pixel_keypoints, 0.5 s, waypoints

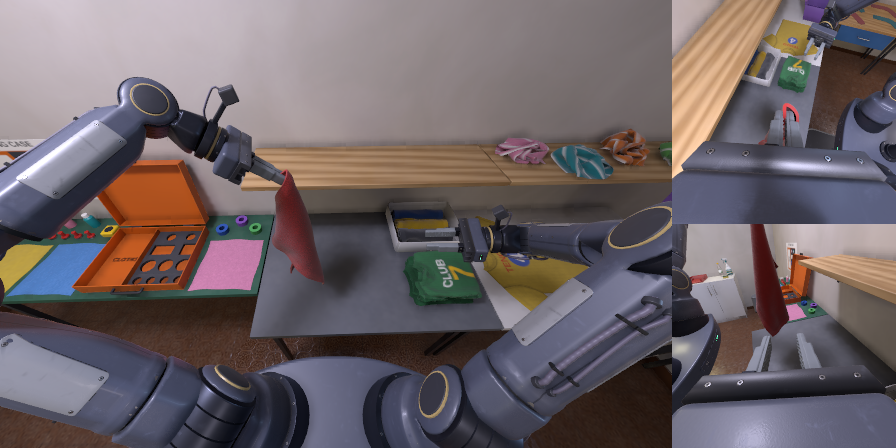R 256 43 606, -95 4 32, 19 -73 66, 36. L -120 -99 475, 72 32 62, 24 72 -65, 3. Base. Head 0 48. Camera 844, 0 -67 -74

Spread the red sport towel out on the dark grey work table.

R644521498594534500592511500 L390384497443437514443431505 B500500500 E501500
